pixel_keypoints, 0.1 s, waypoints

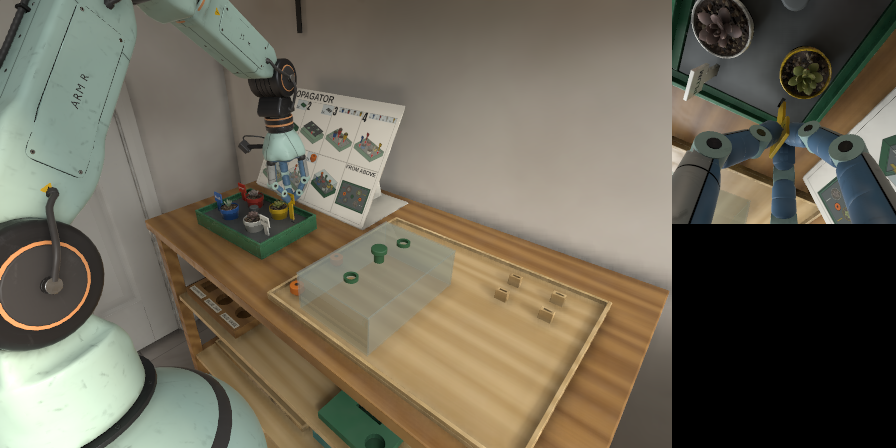R -104 -66 889, 9 88 46, 67 -39 63, 1, tips 0 -10 147, 6 3 146, -7 4 146. Base. Camera 474, -3 -87 -49

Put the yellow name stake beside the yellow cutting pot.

R446382502451460505456457500t500511494i493491495m507492495 B500500500
